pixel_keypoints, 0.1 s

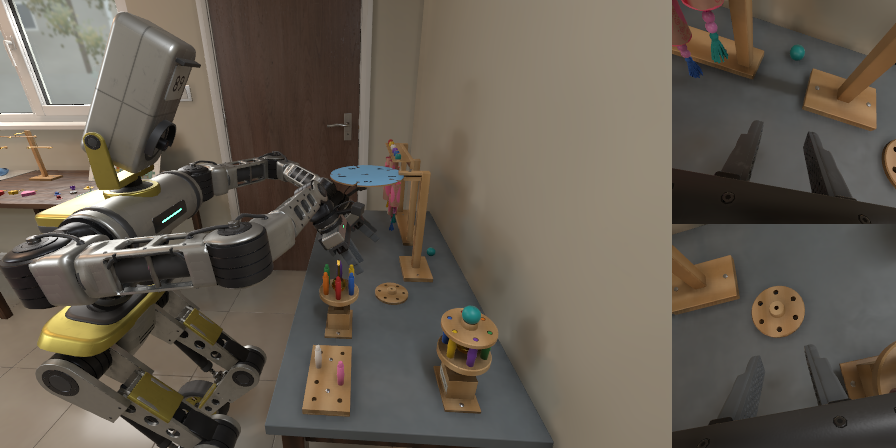R 56 99 784, 54 78 30, -8 41 -91, 42. L 117 30 970, 73 61 31, 4 42 -91, 42. Base. Camera 513, -1 -91 -42

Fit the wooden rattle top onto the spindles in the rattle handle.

R512516519537560514538580516 L509477500538520500535507500 B500500500
